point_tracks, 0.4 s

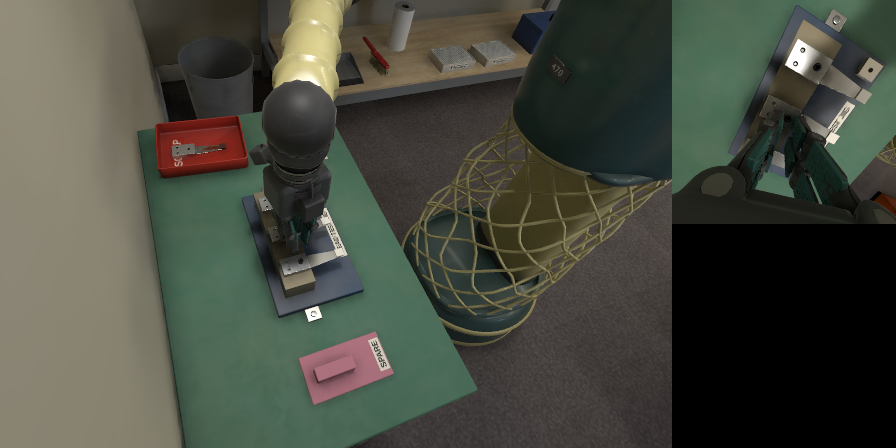R -67 13 636, -11 58 81, 84 -39 39, 14. Camera 605, 11 -57 -81
0: (296.1, 182.2, 0.539)
1: (284.9, 235.1, 0.630)
2: (303.1, 226.9, 0.643)

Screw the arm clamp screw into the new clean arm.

0: (300.4, 178.7, 0.543)
1: (292.6, 234.9, 0.631)
2: (303.1, 220.4, 0.649)
